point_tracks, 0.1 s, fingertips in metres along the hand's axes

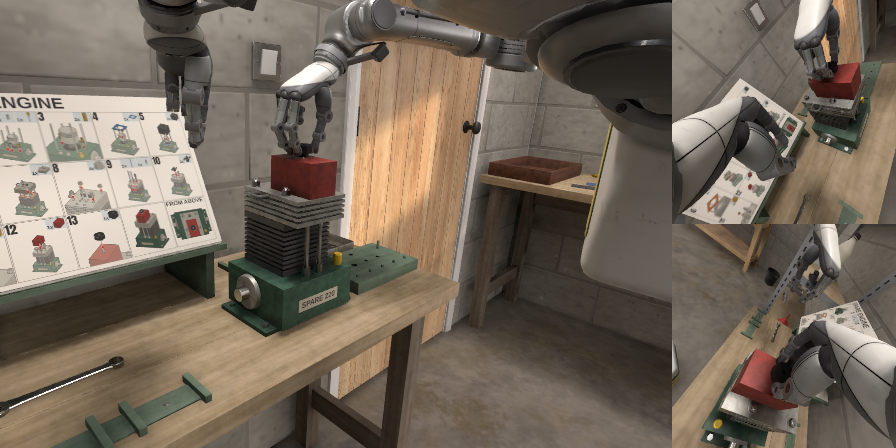R -55 -138 777, -5 95 30, -76 16 -63, 28, tips 15 29 134, 26 73 136, 7 74 136, -11 43 68. L -190 -122 599, -5 95 30, 20 30 -93, 11, tips 15 -31 134, 17 -70 136, 7 -47 80, -11 -44 71. Base. Camera 422, 6 -95 -29
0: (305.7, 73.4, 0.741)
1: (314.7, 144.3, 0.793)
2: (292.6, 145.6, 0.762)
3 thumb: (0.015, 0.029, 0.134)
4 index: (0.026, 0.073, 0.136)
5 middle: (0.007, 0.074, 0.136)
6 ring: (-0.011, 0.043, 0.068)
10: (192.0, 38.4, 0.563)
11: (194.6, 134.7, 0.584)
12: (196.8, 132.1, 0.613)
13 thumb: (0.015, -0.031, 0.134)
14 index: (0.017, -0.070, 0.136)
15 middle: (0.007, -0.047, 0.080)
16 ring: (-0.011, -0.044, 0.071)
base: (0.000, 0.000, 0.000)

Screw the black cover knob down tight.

0: (306.4, 73.3, 0.741)
1: (313.2, 145.1, 0.782)
2: (294.6, 144.7, 0.772)
3 thumb: (0.016, 0.040, 0.131)
4 index: (0.025, 0.064, 0.134)
5 middle: (0.007, 0.066, 0.133)
6 ring: (-0.011, 0.043, 0.065)
10: (191.5, 38.6, 0.563)
11: (194.0, 134.8, 0.584)
12: (196.2, 132.2, 0.614)
